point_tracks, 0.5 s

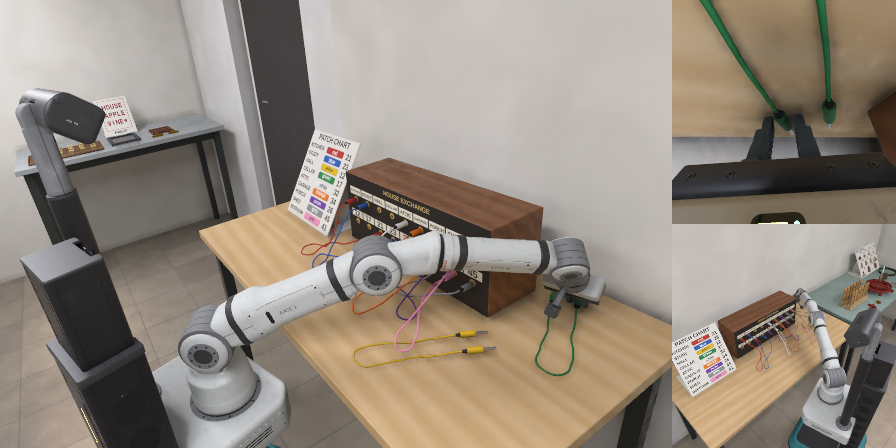R 559 175 1049, 49 48 73, -73 -23 64, 24. Base. Camera 682, -11 -90 -43
0: (571.3, 278.6, 0.962)
1: (587.1, 302.0, 1.035)
2: (566.8, 295.6, 1.063)
base: (0.000, 0.000, 0.000)

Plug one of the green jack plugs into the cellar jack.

0: (571.2, 278.1, 0.962)
1: (581.5, 300.1, 1.043)
2: (572.2, 297.3, 1.056)
